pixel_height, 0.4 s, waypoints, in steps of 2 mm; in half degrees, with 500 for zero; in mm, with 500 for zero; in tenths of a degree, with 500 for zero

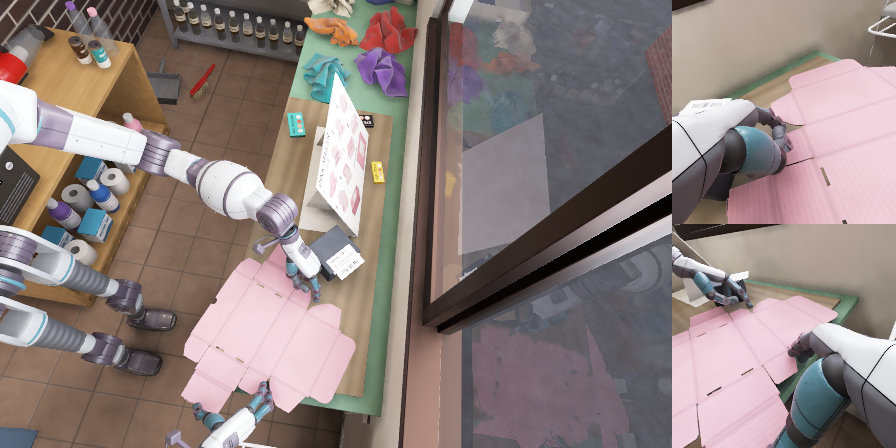R -151 1096 26, -24 78 57, 96 10 27, 119, tips 22 -24 146, 30 140 147, 6 141 148. L -4 1101 337, -21 95 -22, -91 -11 39, 0, tips 44 -96 117, 40 -136 150, 7 -50 80. Base. Camera 1949, 10 90 43, 99 -11 0

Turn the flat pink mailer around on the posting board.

R232392427500500500500t500500499i500500500m501501500 L293282425502500503500t500500500i499500500m500500500 B500500500
